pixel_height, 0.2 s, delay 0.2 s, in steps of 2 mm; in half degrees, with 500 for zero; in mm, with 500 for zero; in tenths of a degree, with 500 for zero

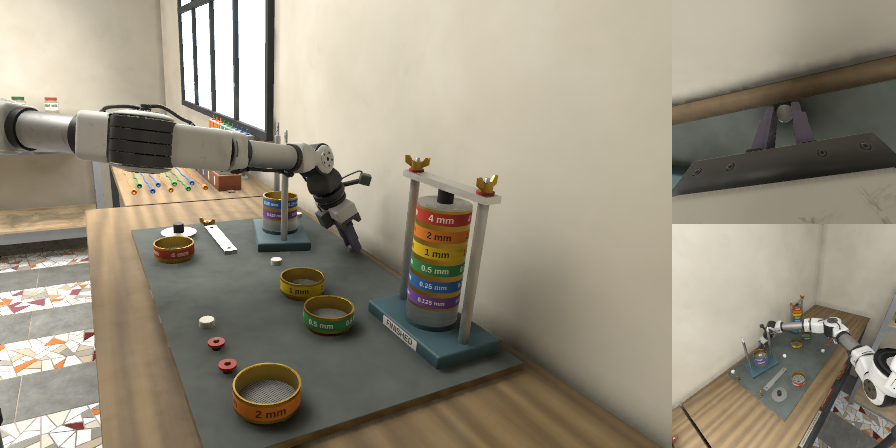R 57 373 1024, 41 88 22, 47 0 -88, 22. Base. Camera 1264, 2 30 95, 100 -5 0

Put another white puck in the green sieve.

R350230468500508500478
